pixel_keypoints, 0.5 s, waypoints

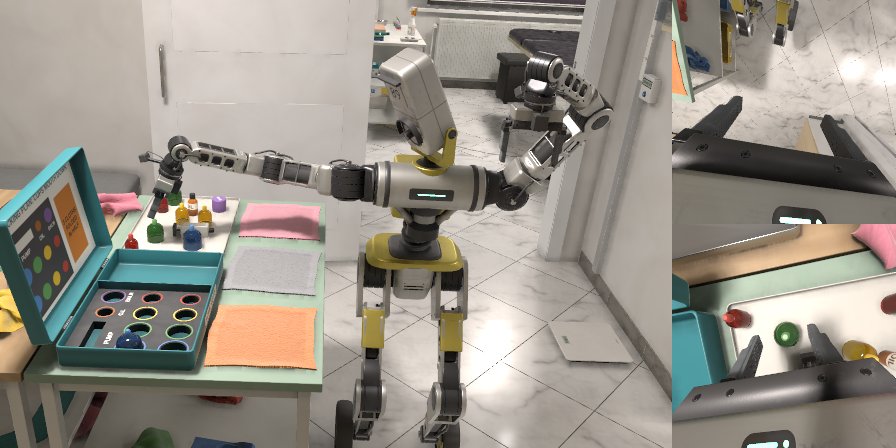R -539 -44 1992, -45 82 36, -6 -43 90, 64. L 445 -153 1555, -5 90 43, 100 5 1, 110. Base. Camera 955, 5 -90 -43

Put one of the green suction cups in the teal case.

R334454512317513513322495512 B500500500
